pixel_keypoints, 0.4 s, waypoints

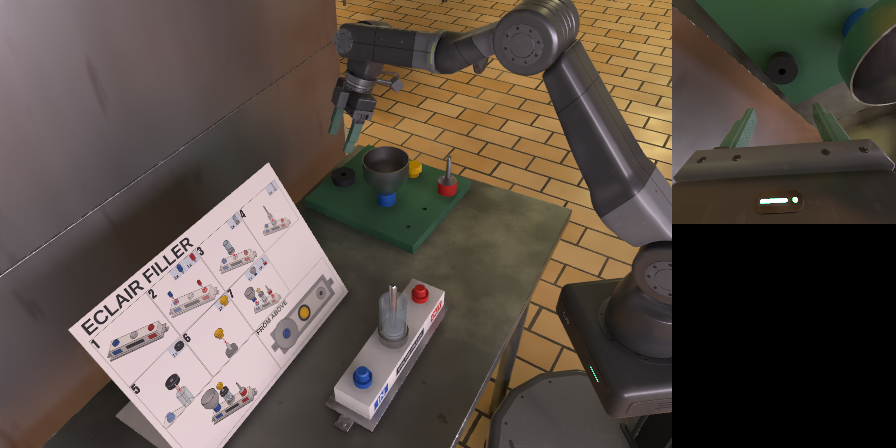R 12 -193 1227, -29 80 52, 39 59 -70, 74. Camera 1668, -7 -74 -67

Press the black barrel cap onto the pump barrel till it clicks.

R521338538498392535515423537
